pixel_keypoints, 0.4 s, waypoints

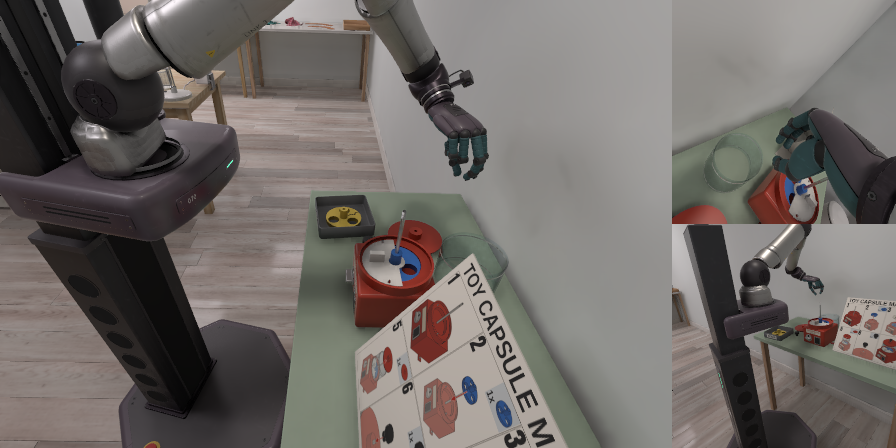R 256 -106 647, 11 92 38, 43 30 -85, 18, tips 15 30 124, 23 64 125, 6 64 125, -10 40 67, -22 39 60. Base. Camera 1293, 3 -79 -61

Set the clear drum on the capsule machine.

R615430665610502643621507657t500500500i500500500m500500500r500500500l500501500
